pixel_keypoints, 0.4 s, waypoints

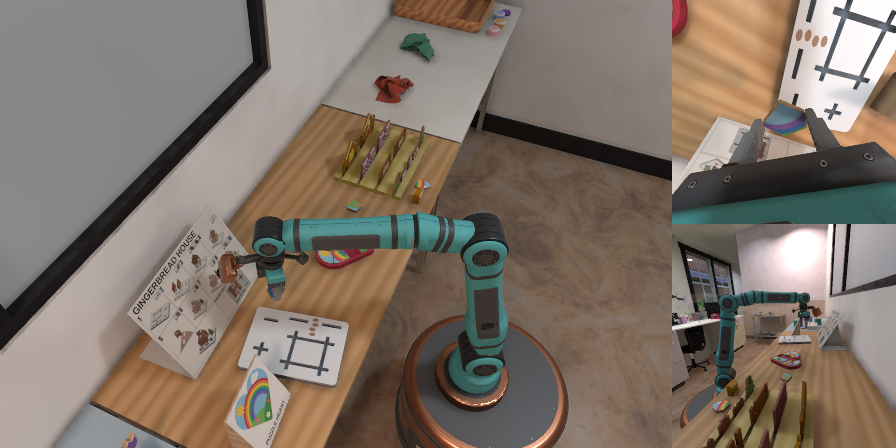R -175 182 1579, -2 67 74, 25 72 -65, 57. Base. Camera 1453, 1 -66 -75

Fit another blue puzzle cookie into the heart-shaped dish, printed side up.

R475501567475527562476553566 B500500500
